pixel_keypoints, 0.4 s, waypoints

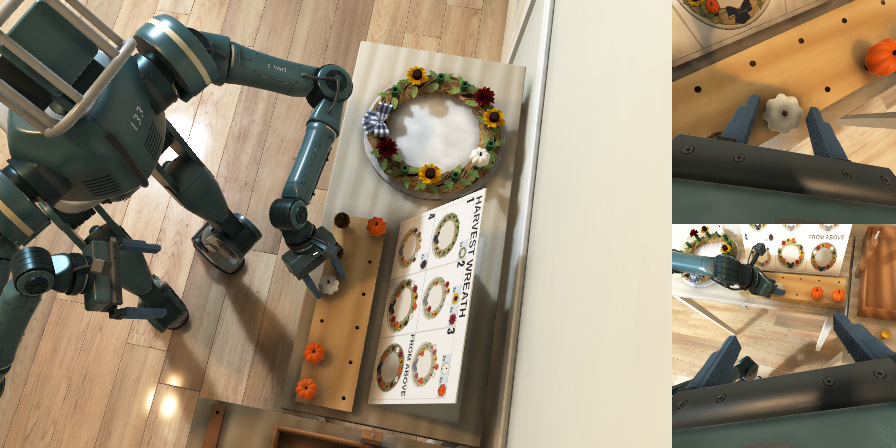R -318 99 1265, 77 12 63, 18 91 -39, 110. L -16 128 1552, 38 71 60, -78 59 -21, 56. Base. Camera 2336, -2 -36 -93

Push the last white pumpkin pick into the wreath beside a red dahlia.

R253575500 L469531507478605506505573506
